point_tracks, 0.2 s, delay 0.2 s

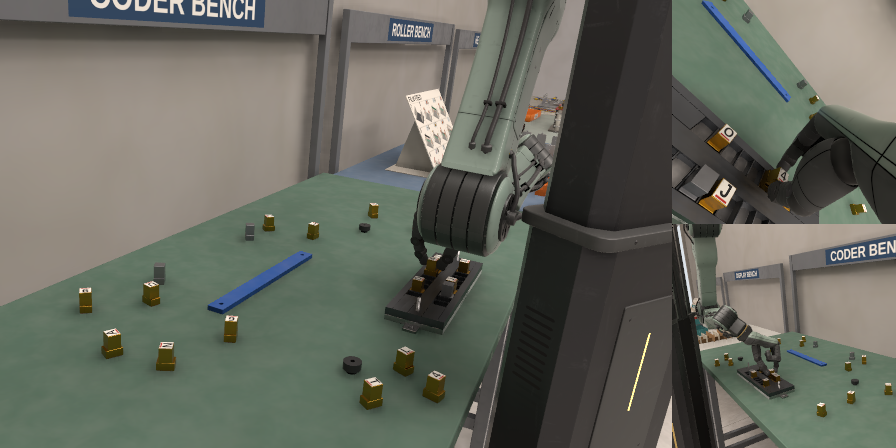R 184 66 1184, -6 85 52, -90 -27 35, 4, tips 20 40 149, 21 72 150, 8 53 79, -13 50 71. Base. Camera 1323, 9 -95 -31
0: (441.6, 202.7, 1.121)
1: (438.5, 259.7, 1.180)
2: (426.3, 256.0, 1.188)
3: (0.020, 0.040, 0.149)
4: (0.021, 0.072, 0.150)
5: (0.008, 0.053, 0.079)
6: (-0.013, 0.050, 0.071)
base: (0.000, 0.000, 0.000)

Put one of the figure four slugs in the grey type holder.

0: (440.7, 208.4, 1.124)
1: (438.3, 265.1, 1.183)
2: (425.0, 261.0, 1.192)
3: (0.020, 0.039, 0.149)
4: (0.021, 0.073, 0.150)
5: (0.008, 0.054, 0.079)
base: (0.000, 0.000, 0.001)
